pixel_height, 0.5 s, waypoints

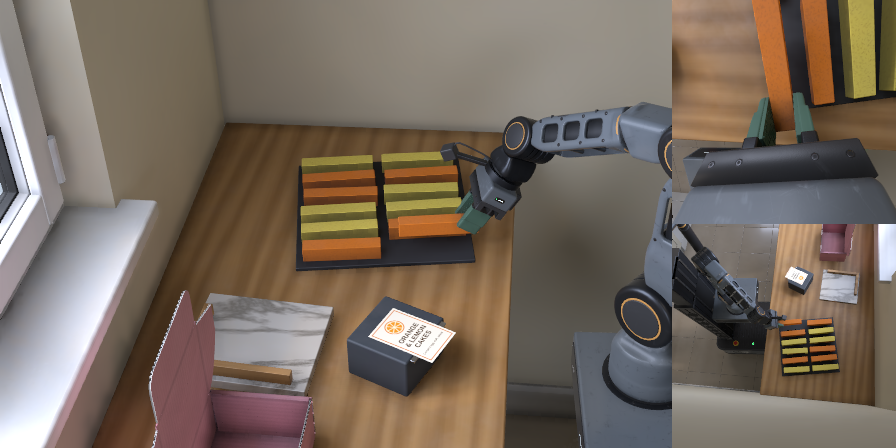R 166 1214 1554, -53 85 -1, -1 0 100, 24. Camera 1292, -3 61 79, 100 6 0

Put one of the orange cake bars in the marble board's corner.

R376242117500511501499
